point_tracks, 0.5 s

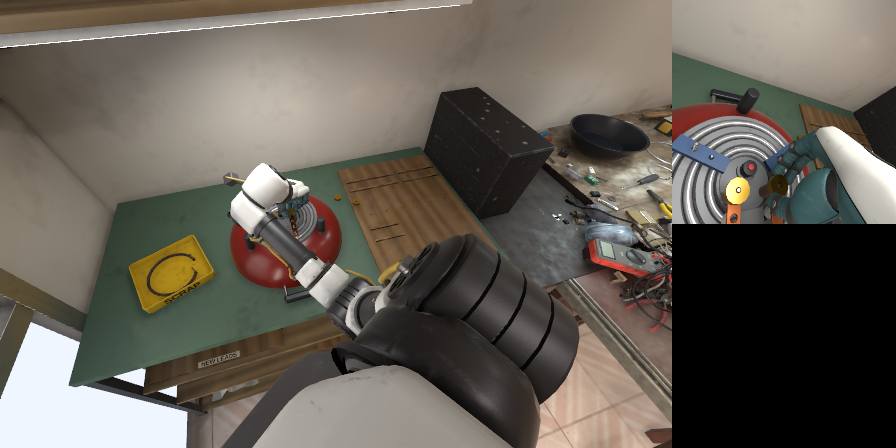R -130 -37 788, -1 63 78, 28 -74 61, 17, tips 15 31 124, 23 63 126, 6 62 124, -10 43 56, -22 42 51. Base. Head -51 51. Camera 732, 0 -63 -78
0: (283.7, 177.6, 0.695)
1: (286.6, 214.4, 0.776)
2: (291.5, 205.2, 0.799)
3: (0.015, 0.031, 0.124)
4: (0.023, 0.063, 0.126)
5: (0.006, 0.062, 0.124)
6: (-0.010, 0.043, 0.056)
7: (-0.022, 0.042, 0.051)
base: (0.000, 0.000, 0.000)
head: (-0.890, 0.888)

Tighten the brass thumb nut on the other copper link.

0: (282.8, 177.9, 0.694)
1: (285.4, 211.4, 0.784)
2: (292.4, 208.4, 0.791)
3: (0.018, 0.042, 0.121)
4: (0.023, 0.056, 0.123)
5: (0.006, 0.058, 0.123)
7: (-0.021, 0.041, 0.051)
